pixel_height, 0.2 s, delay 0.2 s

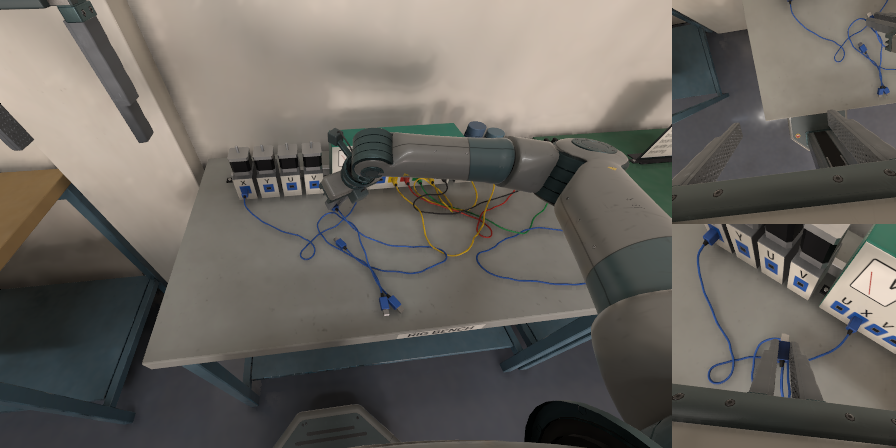R -5 500 511, -27 87 41, 85 1 53, 17. L -302 168 289, 0 100 0, 99 0 12, 128. Base. Camera 591, 0 75 66, 100 0 0

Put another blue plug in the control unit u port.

R345187064501550499484 L078132423 B500500500
